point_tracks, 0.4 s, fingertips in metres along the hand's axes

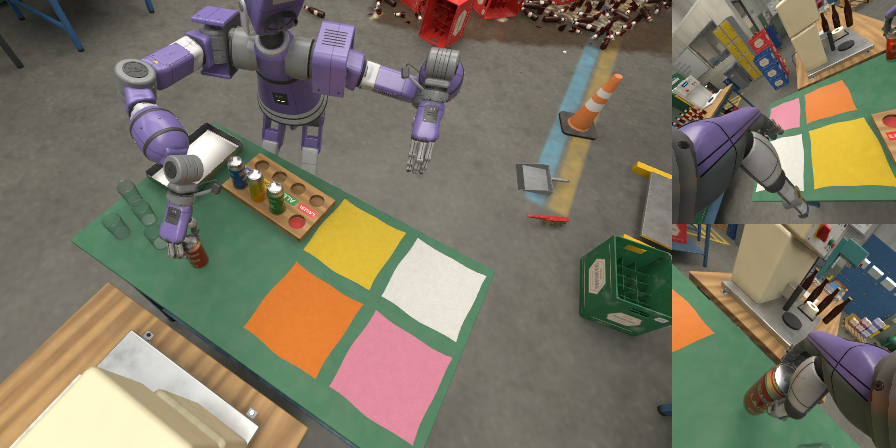R -398 59 963, -7 53 84, -31 79 -53, 45, tips 15 13 124, 24 74 125, 7 72 125, -10 43 56. L 206 -193 957, -7 53 85, 18 -83 53, 96, tips 15 12 123, 21 -106 124, 4 -106 125, -13 -107 122. Base. Camera 1035, 6 -53 -85
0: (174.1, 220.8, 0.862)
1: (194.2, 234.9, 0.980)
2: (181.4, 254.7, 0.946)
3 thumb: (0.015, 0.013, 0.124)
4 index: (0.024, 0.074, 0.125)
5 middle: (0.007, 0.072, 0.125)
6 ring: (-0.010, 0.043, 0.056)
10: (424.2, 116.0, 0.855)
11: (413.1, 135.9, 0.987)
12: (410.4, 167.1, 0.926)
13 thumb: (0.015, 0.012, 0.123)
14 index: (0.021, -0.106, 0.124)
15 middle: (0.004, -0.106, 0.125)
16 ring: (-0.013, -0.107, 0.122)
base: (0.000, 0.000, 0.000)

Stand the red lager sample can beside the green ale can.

0: (206.9, 211.0, 0.880)
1: (221.8, 228.0, 0.995)
2: (212.6, 242.8, 0.969)
3 thumb: (0.017, 0.040, 0.119)
4 index: (0.022, 0.059, 0.122)
5 middle: (0.006, 0.060, 0.121)
10: (424.1, 116.0, 0.855)
11: (413.0, 135.9, 0.988)
12: (410.4, 167.1, 0.926)
